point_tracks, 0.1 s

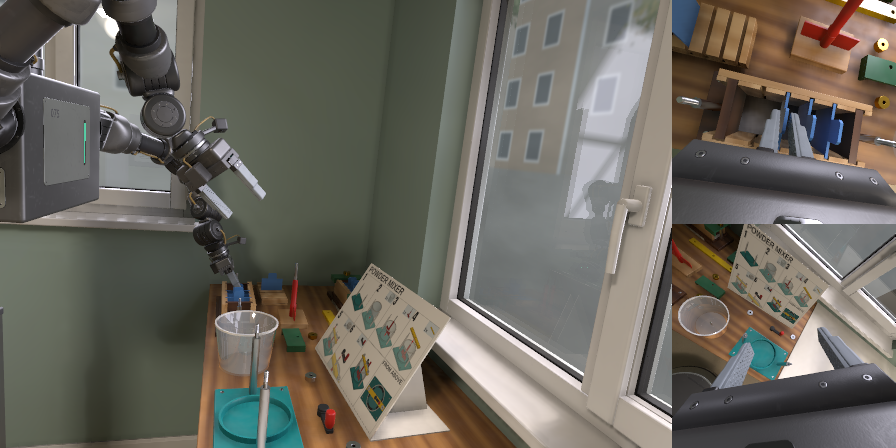R -184 -41 859, 59 71 38, 77 -34 -55, 90. L -331 211 1486, 40 88 27, 26 18 -95, 13. Base. Camera 580, 10 -98 -16
0: (197.0, 154.3, 0.813)
1: (222.9, 211.9, 0.889)
2: (259.5, 191.2, 0.829)
10: (220.1, 255.1, 1.454)
11: (237.1, 287.1, 1.470)
12: (236.6, 284.0, 1.502)
base: (0.000, 0.000, 0.000)

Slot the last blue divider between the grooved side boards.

0: (197.0, 154.3, 0.813)
1: (222.9, 211.8, 0.889)
2: (259.5, 191.1, 0.829)
10: (219.5, 254.3, 1.452)
11: (236.6, 286.5, 1.467)
12: (236.1, 283.0, 1.503)
